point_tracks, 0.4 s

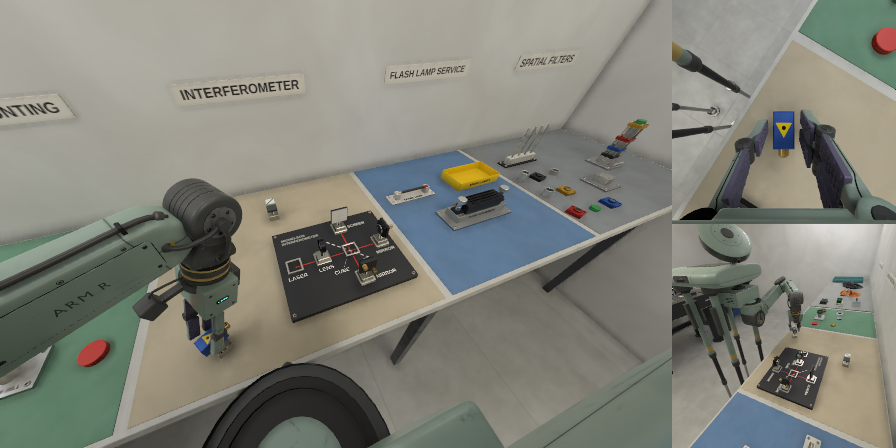R -226 196 397, -23 86 45, -79 -44 43, 40. Base. Camera 493, 0 -71 -70
0: (206.0, 283.0, 0.344)
1: (217.5, 344.7, 0.384)
2: (198.8, 322.6, 0.410)
base: (0.000, 0.000, 0.000)

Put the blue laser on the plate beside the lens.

0: (208.9, 287.3, 0.352)
1: (219.8, 347.0, 0.393)
2: (201.4, 325.2, 0.419)
